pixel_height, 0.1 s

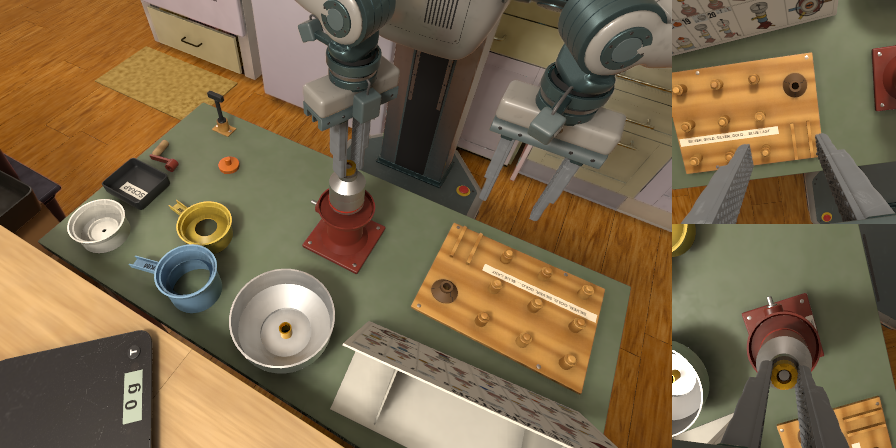R 28 505 479, 1 100 0, 83 0 56, 24. L 260 470 380, 0 100 0, -87 0 49, 63. Base. Camera 716, 1 82 58, 100 -2 0

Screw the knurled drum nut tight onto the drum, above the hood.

R347163210501569501496 L511198246 B500500500
